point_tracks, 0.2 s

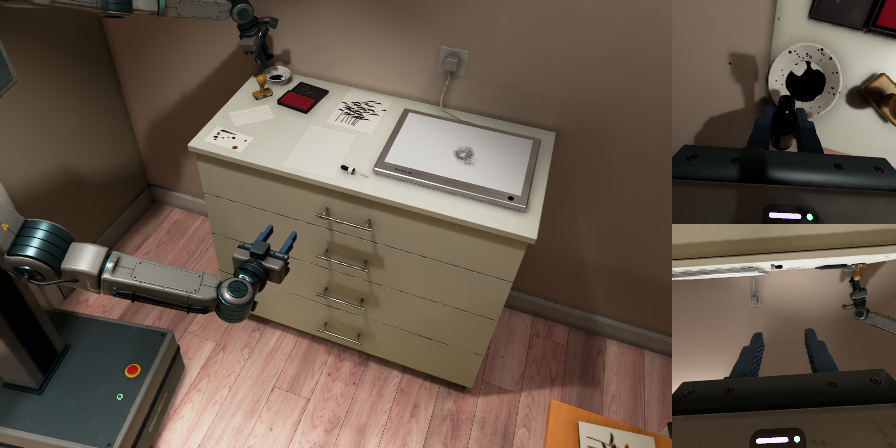R -122 23 1231, 36 -60 72, -93 -25 26, 46. L -230 -544 1840, 28 49 83, -28 87 -41, 24. Camera 1865, 2 -70 -71
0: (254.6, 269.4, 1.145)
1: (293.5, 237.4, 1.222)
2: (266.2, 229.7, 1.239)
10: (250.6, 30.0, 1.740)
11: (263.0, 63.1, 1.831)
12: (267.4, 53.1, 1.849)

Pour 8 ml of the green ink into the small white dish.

0: (254.6, 269.5, 1.145)
1: (293.4, 237.4, 1.222)
2: (266.1, 229.8, 1.239)
10: (250.6, 29.9, 1.740)
11: (264.2, 60.3, 1.836)
12: (266.2, 55.8, 1.844)
